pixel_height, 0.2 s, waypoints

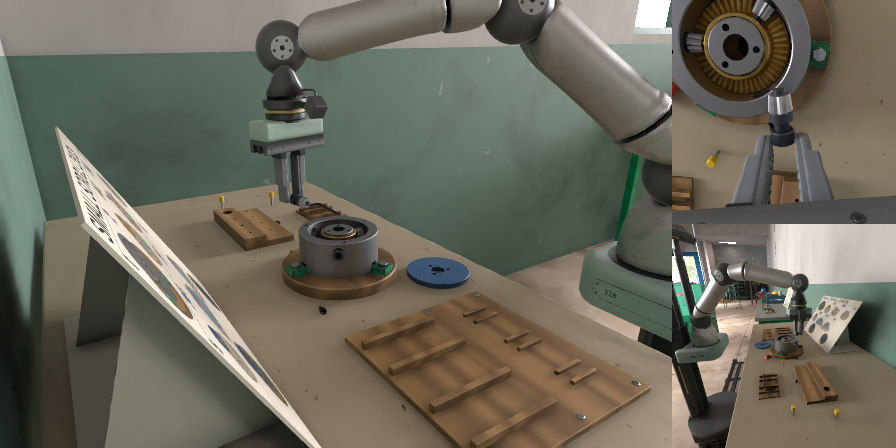R -77 219 744, 1 100 -1, -76 0 -66, 17. Camera 348, -1 35 94, 100 2 0

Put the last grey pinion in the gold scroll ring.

R279207097500476500483
